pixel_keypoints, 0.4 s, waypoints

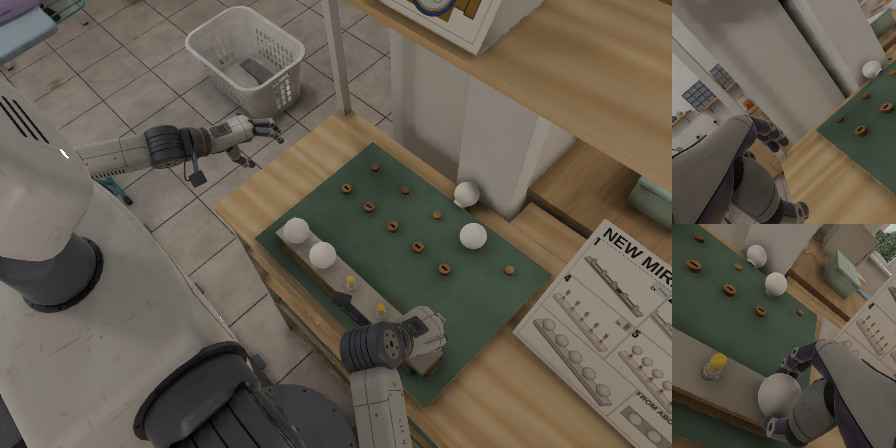R 145 213 963, 11 51 86, 79 -57 24, 46, tips 15 14 124, 24 76 125, 6 76 125, -10 43 56, -22 42 51. L -161 -164 1161, 51 23 83, -72 65 25, 71, tips 15 -4 124, 23 -90 125, 6 -90 125, -10 -40 66, -21 -39 60. Base. Camera 1022, -12 -51 -85

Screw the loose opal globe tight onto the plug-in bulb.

R578635501563674509591667491t501504500i500499500m500498500r500499500l500500500 L392358501414412501444367500t500501500i501500500r500500500l500500500 B500499500
